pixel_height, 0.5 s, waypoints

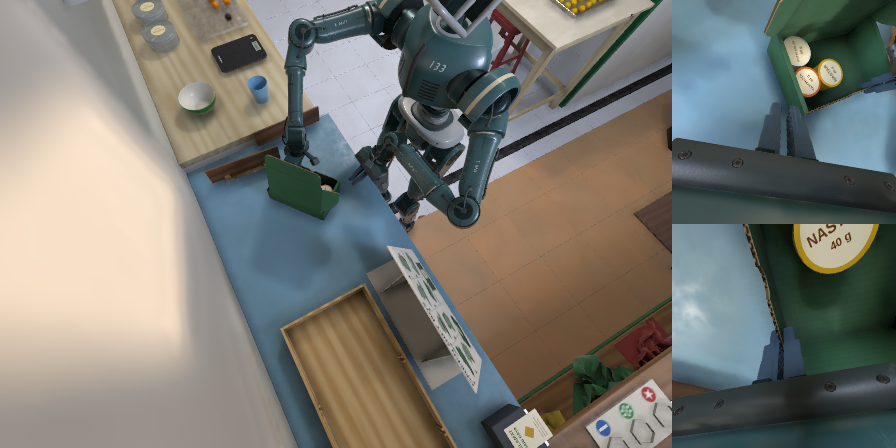R -153 1075 677, -8 100 5, -41 1 -91, 3. L 59 989 566, -58 79 -21, -54 -18 82, 9. Base. Camera 1129, 0 93 37, 100 0 0

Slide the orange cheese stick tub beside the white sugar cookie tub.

R315161054501534500497 L350180132504501498503 B500500500
